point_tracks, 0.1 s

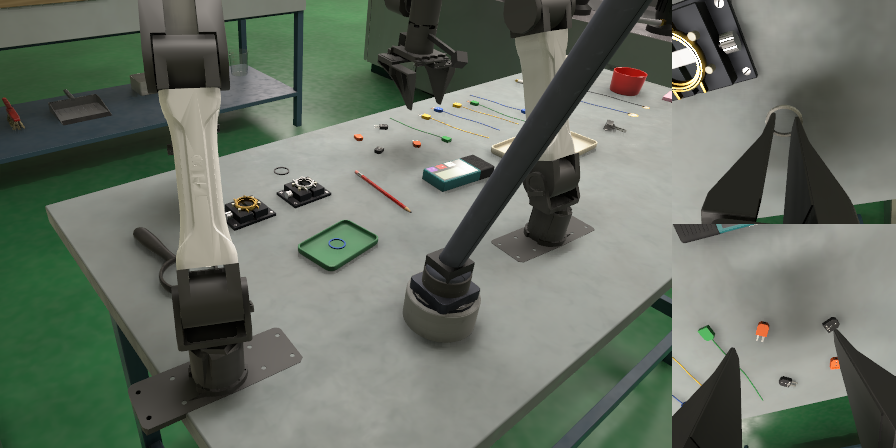R 181 -249 1099, -8 82 57, -84 25 -48, 75. L -235 -54 936, -3 83 56, -98 9 -19, 15. Camera 518, 5 -83 -55
0: (435.1, 40.4, 1.031)
1: (441.7, 97.0, 1.122)
2: (405.9, 103.7, 1.077)
10: (190.7, 126.9, 0.868)
11: (188.3, 192.1, 0.932)
12: (208.9, 190.6, 0.939)

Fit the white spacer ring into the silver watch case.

0: (435.1, 40.4, 1.031)
1: (441.6, 97.0, 1.122)
2: (405.9, 103.7, 1.076)
10: (191.8, 122.7, 0.865)
11: (188.8, 188.2, 0.929)
12: (210.0, 186.9, 0.936)
